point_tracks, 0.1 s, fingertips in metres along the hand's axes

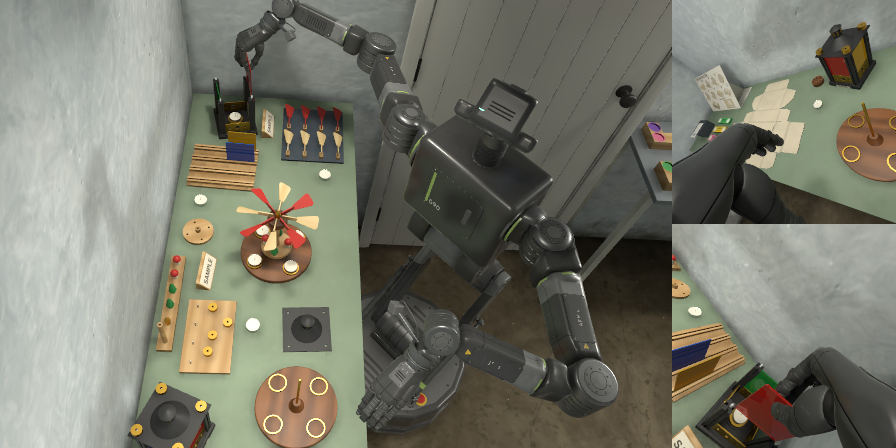R -271 -491 1862, -18 58 79, -91 21 -36, 0, tips 16 39 124, 22 53 126, 4 52 125, -13 50 122, -28 49 109. L 97 364 1272, -10 57 81, 74 -51 45, 96, tips 15 12 123, 21 -106 124, 4 -106 125, -13 -107 122, -28 -104 102. Base. Camera 1521, 10 -57 -81
0: (250.5, 33.0, 1.766)
1: (251.0, 64.8, 1.865)
2: (244.8, 65.6, 1.858)
3 thumb: (0.016, 0.039, 0.124)
4 index: (0.022, 0.053, 0.126)
5 middle: (0.004, 0.052, 0.125)
6 ring: (-0.013, 0.050, 0.122)
7 little: (-0.028, 0.049, 0.109)
10: (390.7, 373.4, 1.175)
11: (399.6, 377.1, 1.298)
12: (361.2, 411.8, 1.246)
13 thumb: (0.015, 0.012, 0.123)
14 index: (0.021, -0.106, 0.124)
15 middle: (0.004, -0.106, 0.125)
16 ring: (-0.013, -0.107, 0.122)
17 little: (-0.028, -0.104, 0.102)
base: (0.000, 0.000, 0.000)

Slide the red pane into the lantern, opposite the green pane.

0: (250.7, 34.8, 1.772)
1: (251.2, 66.4, 1.871)
2: (245.0, 67.1, 1.863)
3 thumb: (0.016, 0.052, 0.120)
4 index: (0.020, 0.042, 0.122)
5 middle: (0.004, 0.050, 0.124)
6 ring: (-0.012, 0.047, 0.121)
10: (390.6, 373.5, 1.175)
11: (399.5, 377.2, 1.298)
12: (361.2, 412.0, 1.246)
